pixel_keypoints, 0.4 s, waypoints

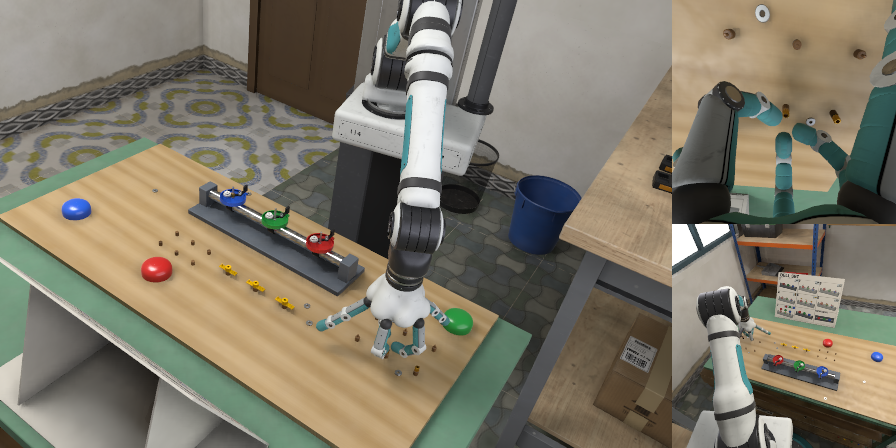R 89 207 1046, -12 80 59, 17 60 -78, 18, tips 0 -17 132, 113 -37 129, 10 13 132, -10 14 133, -111 -36 130. Base. Camera 812, 12 -80 -58

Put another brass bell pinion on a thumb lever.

R562615513547676514553703510t500500500i500500500m500500500r500500500l498499498 B500500500
